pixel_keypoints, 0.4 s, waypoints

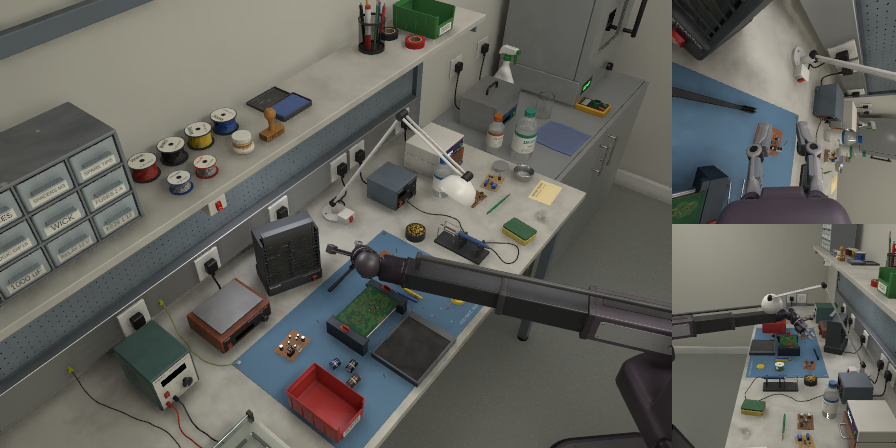R 60 76 1745, -14 -16 98, 21 -97 -13, 27. Camera 2223, -3 -74 -67

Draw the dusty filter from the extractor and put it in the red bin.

R504557470490534465491516458
